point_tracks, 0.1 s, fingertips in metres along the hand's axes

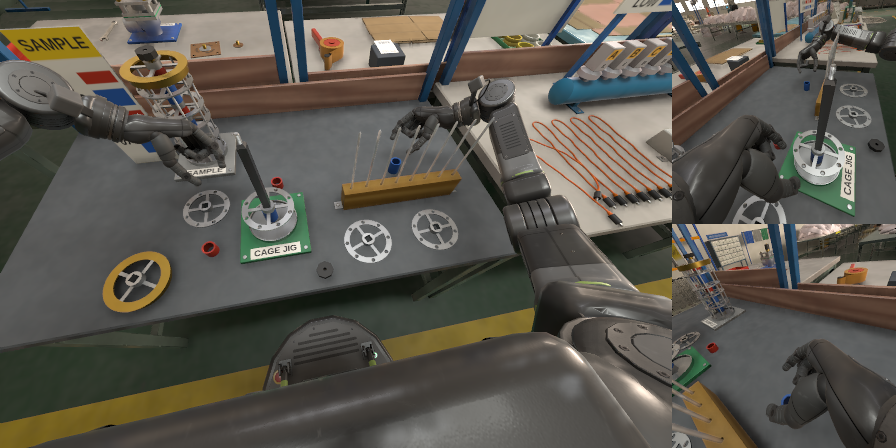R 186 -228 627, -63 67 39, -52 -74 43, 36, tips 15 12 124, 15 82 126, 6 44 74, -10 40 66, -22 39 59. L -265 -110 464, 38 69 61, -62 68 -38, 29, tips 15 -16 124, 15 -77 126, 7 -44 74, -10 -40 66, -22 -39 60. Base. Head -11 53. Camera 539, 2 -49 -87
0: (435.6, 103.7, 0.580)
1: (407.8, 147.4, 0.615)
2: (395.0, 136.0, 0.639)
3 thumb: (0.015, 0.012, 0.124)
4 index: (0.015, 0.082, 0.126)
5 middle: (0.006, 0.044, 0.074)
6 ring: (-0.010, 0.040, 0.066)
7 little: (-0.022, 0.039, 0.059)
10: (156.3, 112.2, 0.390)
11: (196.7, 177.1, 0.454)
12: (216.7, 163.0, 0.473)
13 thumb: (0.015, -0.016, 0.124)
14 index: (0.015, -0.077, 0.126)
15 middle: (0.007, -0.044, 0.074)
16 ring: (-0.010, -0.040, 0.066)
17 little: (-0.022, -0.039, 0.060)
base: (0.000, 0.000, 0.000)
head: (-0.190, 0.930)

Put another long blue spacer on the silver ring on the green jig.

0: (431.0, 114.2, 0.608)
1: (404.8, 155.6, 0.646)
2: (392.6, 144.2, 0.669)
7 little: (-0.021, 0.039, 0.059)
10: (122.8, 110.1, 0.377)
11: (169.2, 177.1, 0.441)
12: (190.7, 162.8, 0.460)
13 thumb: (0.015, -0.017, 0.124)
17 little: (-0.021, -0.039, 0.059)
